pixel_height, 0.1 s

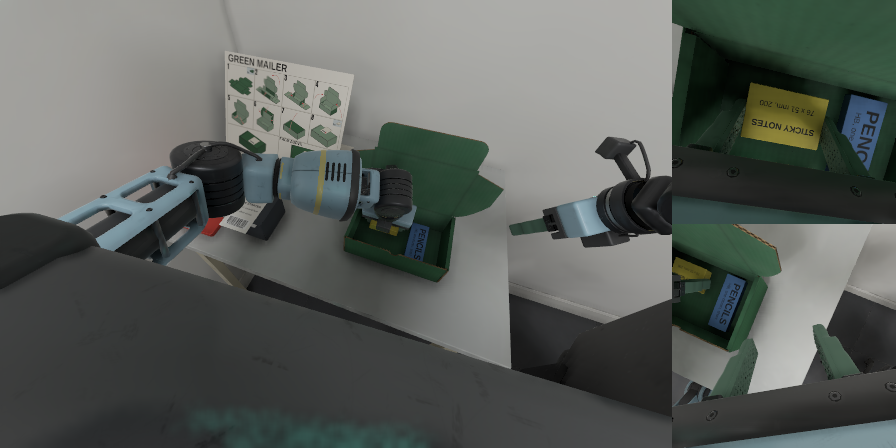R 363 362 251, -10 90 43, 97 -1 24, 60. L 132 525 374, 13 93 35, 94 0 -35, 75. Base. Head 16 55. Camera 564, 0 82 57, 100 0 0

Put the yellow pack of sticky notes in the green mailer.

R534225202500500500500 L383225022500500500512 B500500500
